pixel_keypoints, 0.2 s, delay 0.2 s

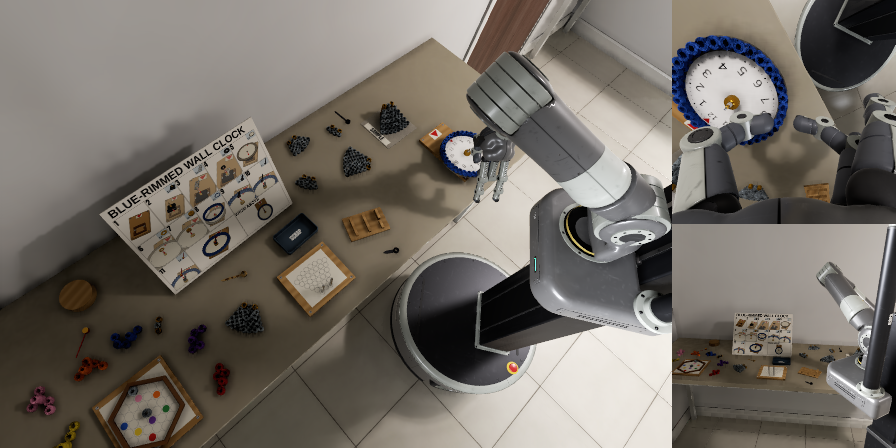R 443 -177 1193, -8 42 91, 10 91 -41, 24, tips 0 -25 157, 30 108 169, 0 22 160, -30 108 170. Base. Camera 1049, 8 -43 -90

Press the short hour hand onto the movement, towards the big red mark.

R658378498638403500643424496t500498500i500513490m500502500r500516487 B500500500
